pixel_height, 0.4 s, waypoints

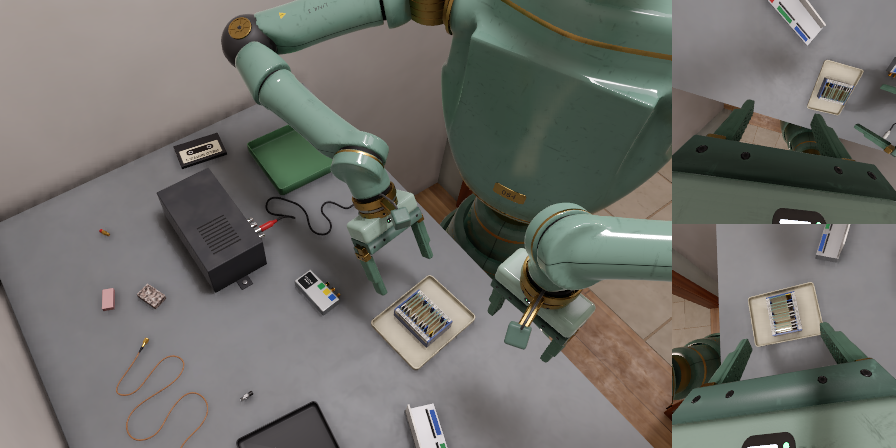R 108 841 497, 36 83 -42, -76 0 -65, 96. L 248 730 337, 1 100 1, -66 1 75, 80. Base. Camera 947, 0 82 57, 100 0 0

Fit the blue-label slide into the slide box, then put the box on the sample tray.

R403258134501499500504 L521327218499500501500 B500500500
